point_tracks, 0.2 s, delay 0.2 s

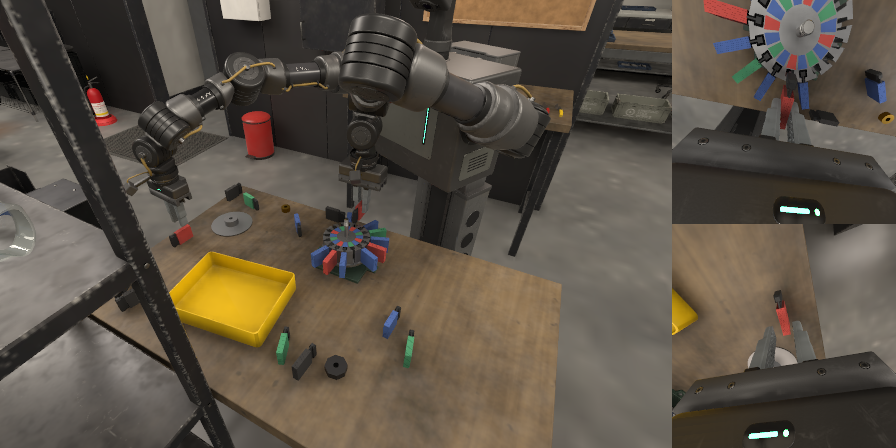R -427 -13 972, 1 80 60, -83 -32 45, 25. L 66 -45 930, 1 80 60, -88 -28 39, 11. Base. Camera 641, -1 -80 -60
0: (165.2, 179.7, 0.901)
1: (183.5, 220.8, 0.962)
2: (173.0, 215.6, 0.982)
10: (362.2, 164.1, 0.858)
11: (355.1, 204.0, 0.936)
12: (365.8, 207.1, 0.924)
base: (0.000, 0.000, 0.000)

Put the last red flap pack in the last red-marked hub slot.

0: (169.2, 191.1, 0.922)
1: (187.0, 230.6, 0.984)
2: (176.5, 225.3, 1.004)
10: (361.9, 170.1, 0.867)
11: (356.7, 209.7, 0.943)
12: (363.6, 211.7, 0.935)
